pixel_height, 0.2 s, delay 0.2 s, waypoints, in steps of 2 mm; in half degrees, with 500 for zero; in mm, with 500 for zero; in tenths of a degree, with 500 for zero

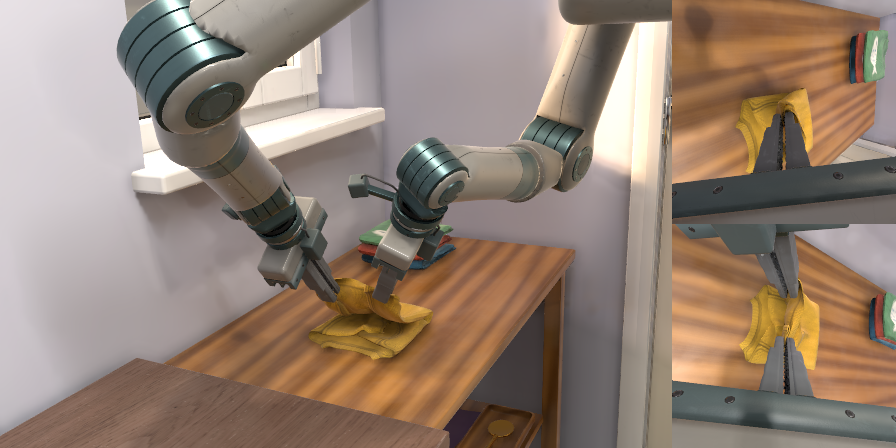R 50 409 1072, -23 80 55, 45 -42 79, 3. L -34 423 1121, 32 76 56, 37 -64 67, 5. Base. Camera 1285, -1 27 96, 100 5 0

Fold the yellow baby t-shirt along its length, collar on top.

R382294435499501500497 L327293429501500499501 B500500500
